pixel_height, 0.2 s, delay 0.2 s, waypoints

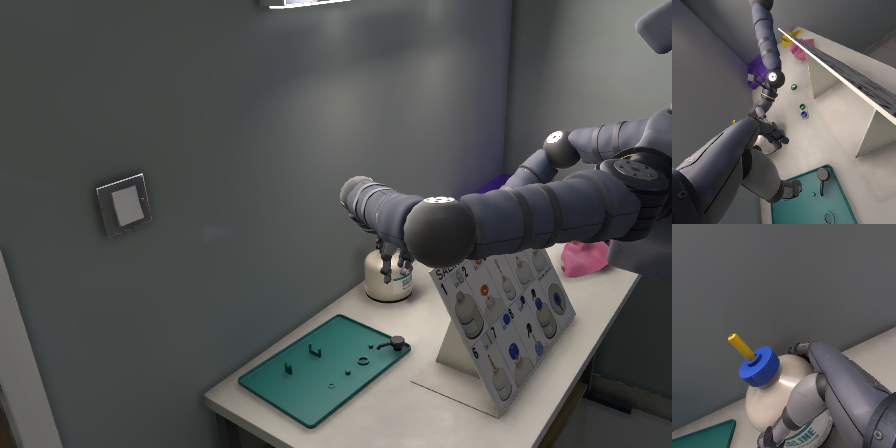R 96 690 1335, -83 39 -40, -44 0 90, 96, tips 15 -21 119, 21 108 122, 5 108 123, -12 107 121, -28 104 102. L 92 574 1076, -1 100 0, -56 0 -83, 57, tips 15 -11 125, 23 -83 126, 6 -82 125, -10 -40 66, -21 -39 59. Base. Camera 775, -2 40 92, 100 6 0

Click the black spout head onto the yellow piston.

R388260085500499501500t500499499i500501499m500501499r500501499l500501499 L392273188500499500492t499496500i500504500m500505500r500500500l499499498 B500500500
